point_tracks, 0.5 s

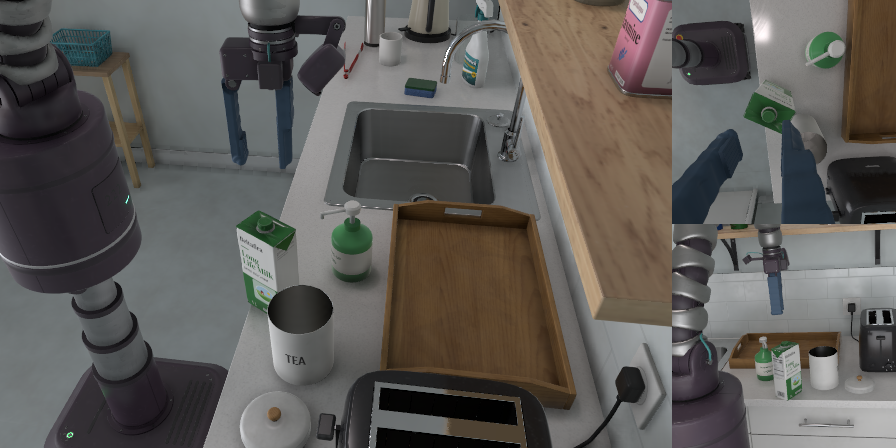R -89 -107 876, 0 79 61, 100 2 -3, 52. Camera 800, 0 -77 -63
0: (274.3, 84.6, 0.803)
1: (256.6, 155.4, 0.877)
2: (301.8, 156.4, 0.876)

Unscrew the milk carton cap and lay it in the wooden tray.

0: (268.4, 107.4, 0.811)
1: (261.3, 167.9, 0.905)
2: (287.4, 186.1, 0.861)
